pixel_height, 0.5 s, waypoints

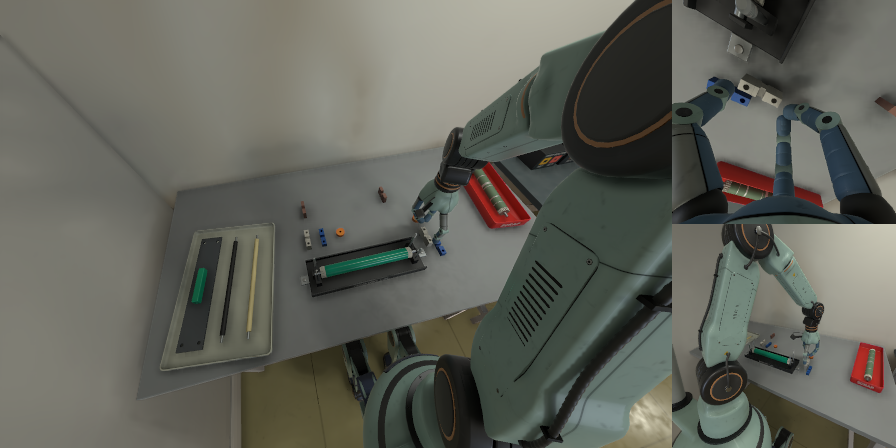R 261 539 377, -1 100 1, -23 -1 97, 40, tips 0 -68 146, 7 3 146, -7 4 146. Base. Head -14 56. Camera 591, 0 83 56, 100 0 0

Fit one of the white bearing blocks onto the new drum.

R422222037499500500502t500493500i499500499m501500499 B500500500 E501497
